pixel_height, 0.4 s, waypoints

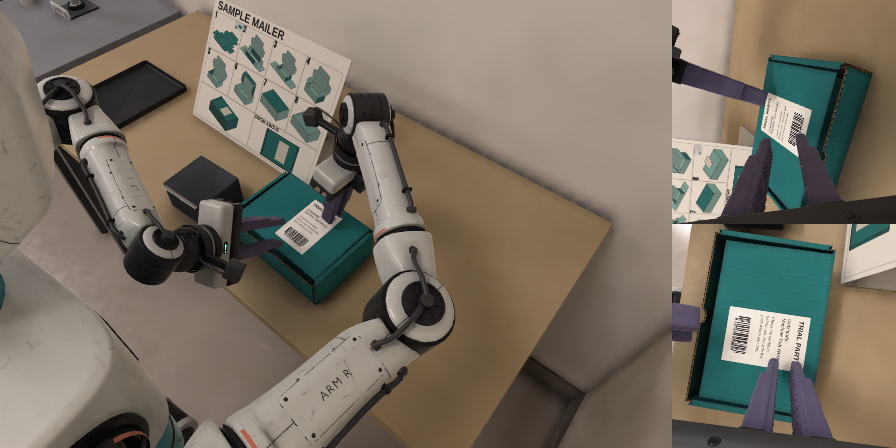R -7 676 564, -19 98 10, 67 5 74, 15. L -111 659 505, 50 61 62, -13 75 -64, 30. Base. Camera 790, 0 78 62, 100 0 0

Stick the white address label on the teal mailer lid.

R349245112510502504569 L279223138467462479504 B500500500
